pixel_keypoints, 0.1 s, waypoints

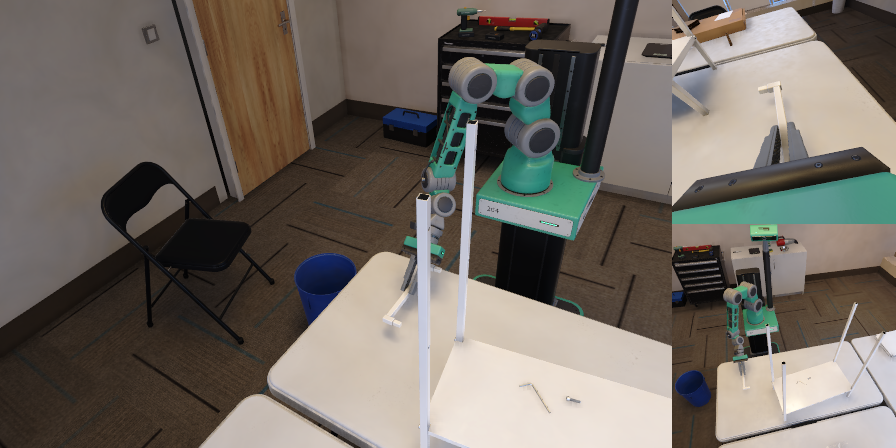R 209 187 1397, -37 92 -11, -81 -27 52, 14. Camera 1050, -11 -81 -58

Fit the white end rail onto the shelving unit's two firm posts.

R585532494574591496568588491
